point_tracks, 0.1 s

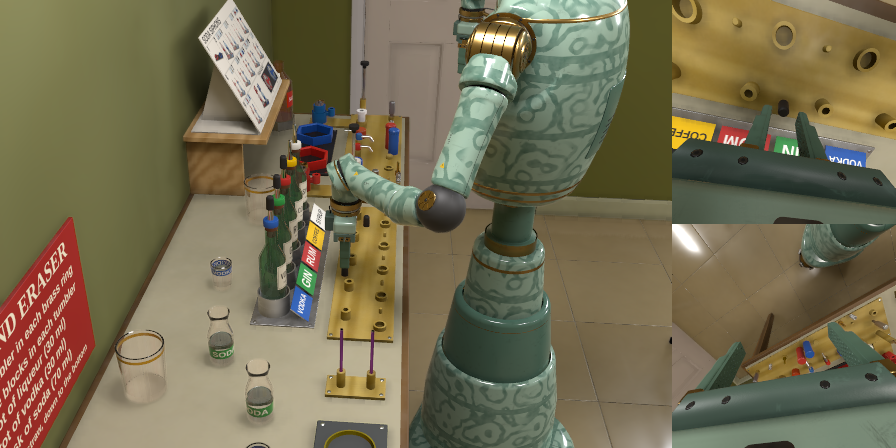R 368 -450 2237, 0 87 49, -41 45 -80, 110. L 21 76 1810, -1 87 49, -7 49 -87, 33. Base. Camera 1011, 1 -87 -50
0: (470.4, 19.1, 2.178)
1: (473.1, 55.4, 2.289)
2: (460.2, 68.7, 2.185)
10: (344.8, 210.1, 1.751)
11: (343.5, 263.0, 1.787)
12: (344.8, 250.7, 1.833)
base: (0.000, 0.000, 0.000)

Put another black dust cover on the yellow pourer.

0: (470.4, 19.1, 2.178)
1: (473.1, 55.4, 2.288)
2: (460.1, 68.8, 2.185)
10: (344.8, 216.5, 1.759)
11: (343.4, 268.9, 1.796)
12: (344.7, 256.5, 1.841)
